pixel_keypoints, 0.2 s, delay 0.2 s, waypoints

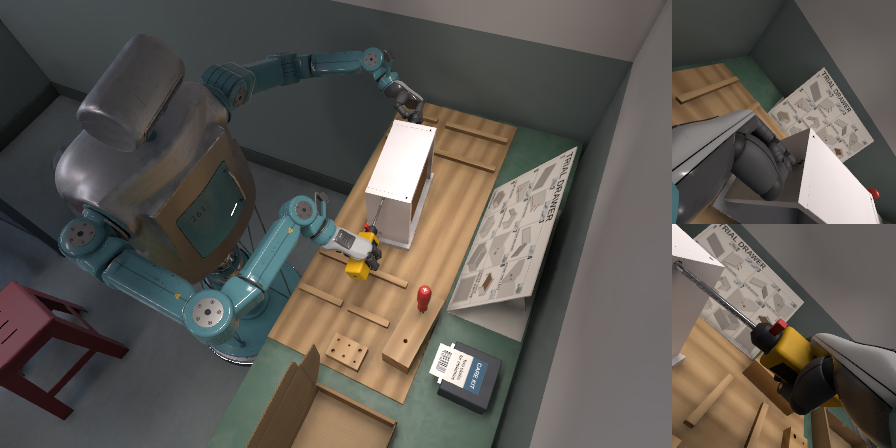R 73 98 1094, 32 57 76, 83 21 -51, 0, tips 18 54 99, 24 49 111, 5 41 99. L 209 -272 1259, -2 92 -38, -92 -17 -35, 0, tips 21 -44 80, 18 -45 123, 6 -44 75. Base. Camera 1172, -11 -51 -85

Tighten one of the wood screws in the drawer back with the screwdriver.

R519518495524556501531560502t507524481i492488490m501489486 L573298500571350501578352501t500500500i499497501m500500500 B500501500
